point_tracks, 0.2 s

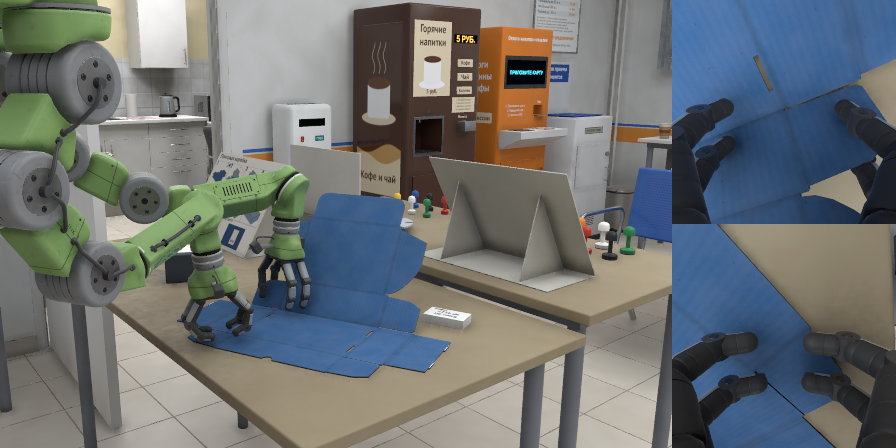R -226 223 1297, 12 96 26, -93 20 -32, 33, tips 18 -27 131, 18 22 128, -18 22 128, -18 -22 128. L -121 165 1480, -7 98 17, -62 -18 76, 85, tips 21 50 146, 18 -51 147, -18 -53 146, -18 57 145. Base. Camera 510, 0 -98 -22
0: (210.7, 278.9, 1.266)
1: (233.8, 332.4, 1.306)
2: (207.6, 339.1, 1.289)
3: (0.018, -0.027, 0.131)
4: (0.018, 0.022, 0.128)
5: (-0.018, 0.022, 0.128)
6: (-0.018, -0.022, 0.128)
10: (284.2, 244.3, 1.460)
11: (268.7, 290.4, 1.520)
12: (294.6, 302.5, 1.440)
13: (0.021, 0.050, 0.146)
14: (0.018, -0.051, 0.147)
15: (-0.018, -0.053, 0.146)
16: (-0.018, 0.057, 0.145)
base: (0.000, 0.000, 0.000)

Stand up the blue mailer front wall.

0: (211.6, 279.9, 1.268)
1: (237.5, 332.5, 1.309)
2: (205.3, 340.7, 1.289)
3: (0.018, -0.031, 0.131)
4: (0.018, 0.030, 0.130)
5: (-0.018, 0.030, 0.131)
6: (-0.018, -0.030, 0.130)
10: (281.9, 254.6, 1.465)
11: (266.3, 300.3, 1.525)
12: (292.6, 312.7, 1.444)
13: (0.018, 0.052, 0.147)
15: (-0.018, -0.051, 0.147)
16: (-0.018, 0.047, 0.147)
